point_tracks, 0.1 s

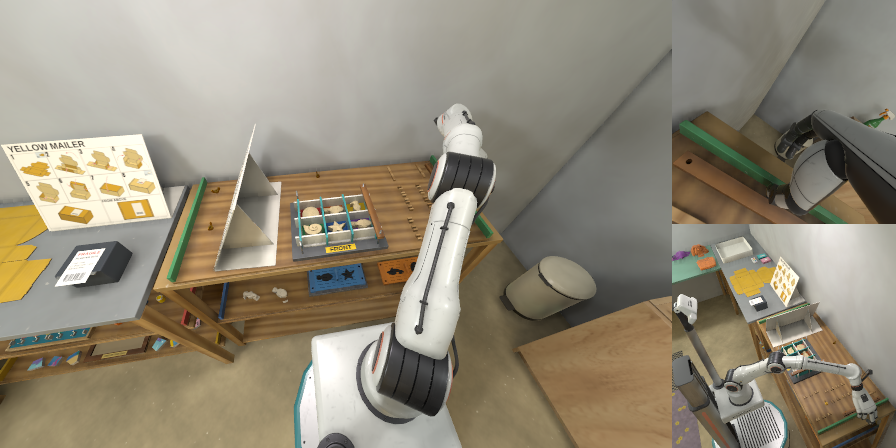R 514 -202 954, 0 64 77, 99 -12 10, 58, tips 21 27 177, 34 106 178, 9 107 178, -14 57 94, -30 56 85. Base. Camera 652, 0 -64 -77
0: (468.6, 150.6, 0.862)
1: (447.1, 176.6, 0.950)
2: (464.2, 174.7, 0.958)
3: (0.021, 0.027, 0.177)
4: (0.034, 0.106, 0.178)
5: (0.009, 0.107, 0.178)
6: (-0.014, 0.057, 0.094)
7: (-0.030, 0.056, 0.085)
base: (0.000, 0.000, 0.000)

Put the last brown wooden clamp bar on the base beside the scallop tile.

0: (467.2, 152.7, 0.869)
1: (446.0, 178.3, 0.957)
2: (463.0, 176.4, 0.965)
7: (-0.030, 0.056, 0.084)
